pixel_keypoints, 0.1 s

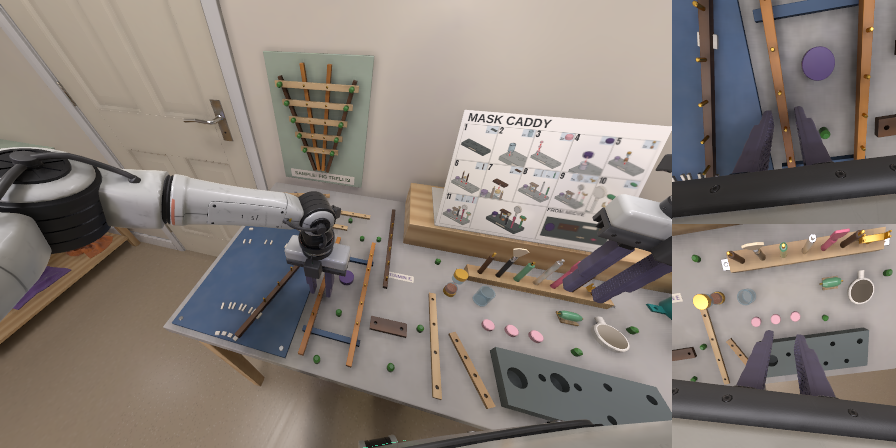R 430 110 385, 0 70 71, 86 36 -36, 30. L -37 166 570, 0 71 70, 97 18 -18, 30. Base. Head -7 45. Camera 548, 0 -71 -71

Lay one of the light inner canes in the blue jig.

R818527500 L482555504494600504475593504 B500500500
